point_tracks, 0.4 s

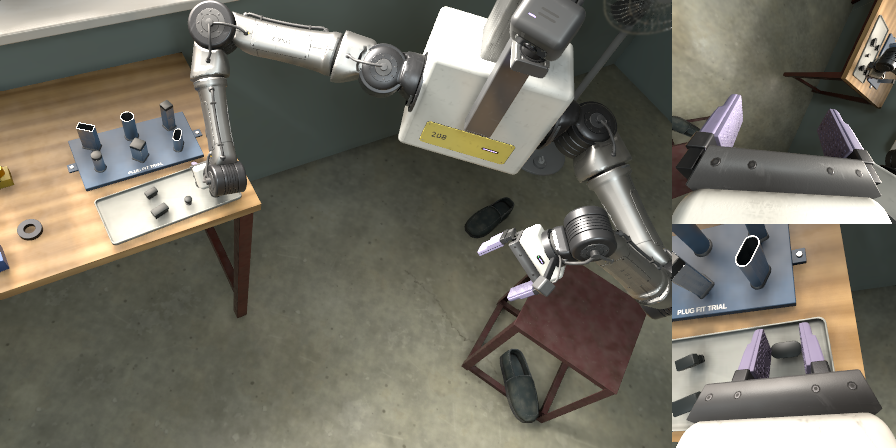R -330 -145 1360, -48 -24 84, 85 -37 38, 37. L 313 88 1021, -69 41 60, -56 -82 -8, 94. Camera 1175, 16 -51 -85
0: (218.8, 173.7, 1.259)
1: (193.7, 169.5, 1.349)
2: (215.0, 162.1, 1.371)
10: (559.4, 245.0, 0.949)
11: (483.9, 244.7, 1.016)
12: (516.1, 293.8, 1.025)

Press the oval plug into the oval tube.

0: (220.5, 154.4, 1.242)
1: (190.8, 155.5, 1.324)
2: (206.8, 146.6, 1.346)
